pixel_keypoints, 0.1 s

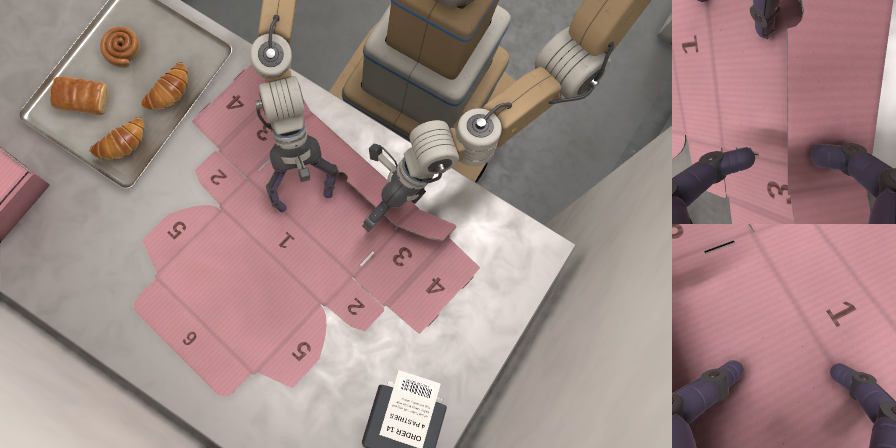R -57 -49 1387, 15 69 71, -96 27 -7, 74, tips 0 -43 143, 0 48 146. L 83 -18 1351, -31 44 84, 61 -58 54, 43, tips 0 29 130, 0 -30 130. Base. Camera 1360, -1 -22 -98

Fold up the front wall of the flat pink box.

R459391505490453504450470505t500500500i500495500 L582427491565456494544493488t500513507i500500500 B500500500
